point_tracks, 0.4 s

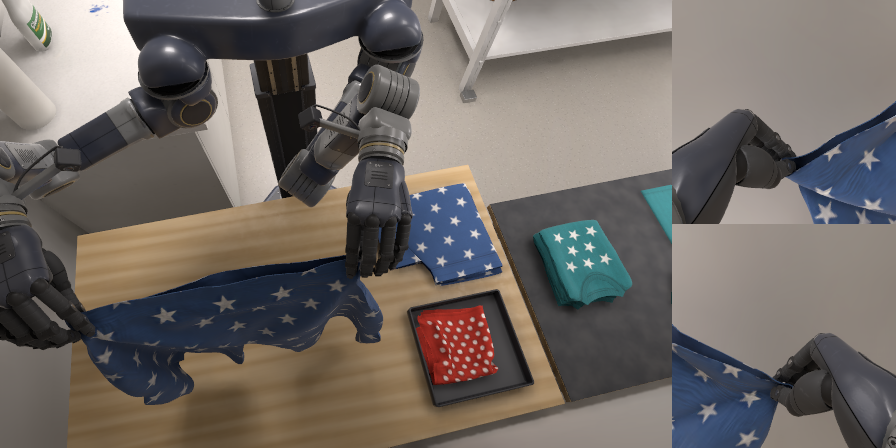R -310 125 477, 36 81 46, 41 30 -86, 0, tips 16 37 125, 22 52 126, 4 48 125, -13 47 122, -28 49 109. L 27 55 512, -9 93 37, 8 -36 93, 0, tips 15 -42 124, 22 -51 126, 4 -47 125, -13 -47 122, -28 -49 110. Base. Camera 1852, 1 -40 -92
0: (4.8, 248.8, 0.422)
1: (80.0, 321.8, 0.486)
2: (77.6, 330.6, 0.469)
3: (0.016, 0.037, 0.125)
4: (0.022, 0.052, 0.126)
5: (0.004, 0.048, 0.125)
6: (-0.013, 0.047, 0.122)
7: (-0.028, 0.049, 0.109)
10: (367.5, 175.8, 0.468)
11: (356.2, 261.9, 0.521)
12: (355.7, 268.9, 0.503)
13: (0.015, -0.042, 0.124)
14: (0.022, -0.051, 0.126)
15: (0.004, -0.047, 0.125)
16: (-0.013, -0.047, 0.122)
17: (-0.028, -0.049, 0.110)
base: (0.000, 0.000, 0.000)

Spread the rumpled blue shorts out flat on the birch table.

0: (0.9, 272.8, 0.410)
1: (78.4, 344.5, 0.474)
2: (75.8, 354.4, 0.457)
3: (0.021, 0.080, 0.100)
4: (0.018, 0.025, 0.113)
5: (0.005, 0.037, 0.119)
10: (373.4, 195.3, 0.457)
11: (361.4, 281.2, 0.510)
12: (361.1, 289.4, 0.491)
13: (0.021, -0.081, 0.100)
14: (0.018, -0.026, 0.113)
15: (0.005, -0.035, 0.118)
16: (-0.013, -0.048, 0.121)
17: (-0.027, -0.050, 0.110)
base: (-0.026, 0.000, 0.000)
